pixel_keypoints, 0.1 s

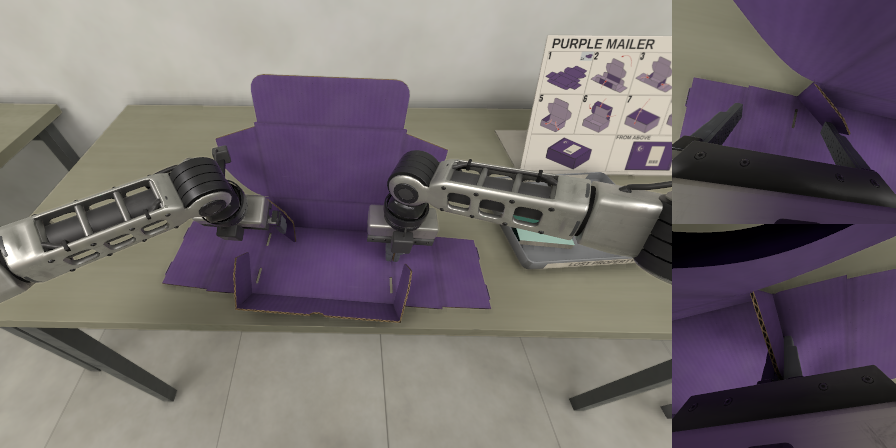R 110 59 606, 0 59 81, 100 6 -5, 3. L -163 2 600, 4 23 97, 100 6 -6, 110. Base. Head 0 50. Camera 516, 0 -65 -76

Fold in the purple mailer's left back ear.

R566497517551549515560550515 L379507441432528456380522453 B500500500
